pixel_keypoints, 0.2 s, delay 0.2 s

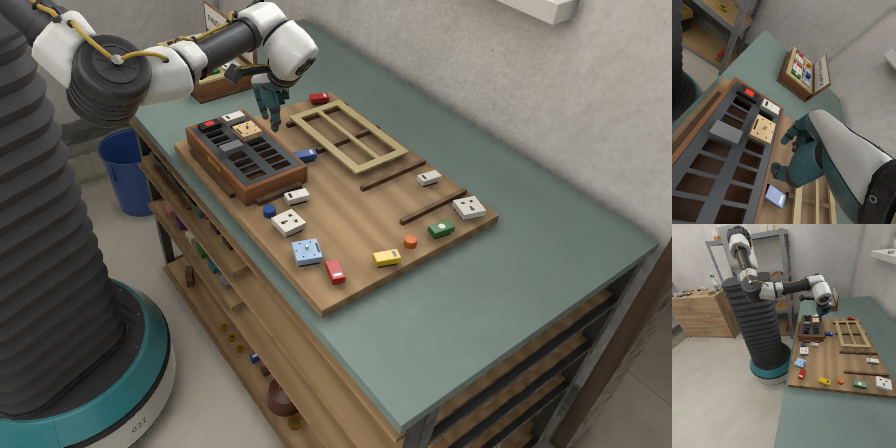R -134 -212 1162, 0 71 70, -46 -62 64, 19, tips 15 23 124, 15 71 126, 6 43 74, -10 40 66, -22 39 59. Base. Camera 743, 4 -74 -67

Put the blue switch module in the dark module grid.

R464277505468363503463351501t500500500i500500500m500500500l500500500 B500500500
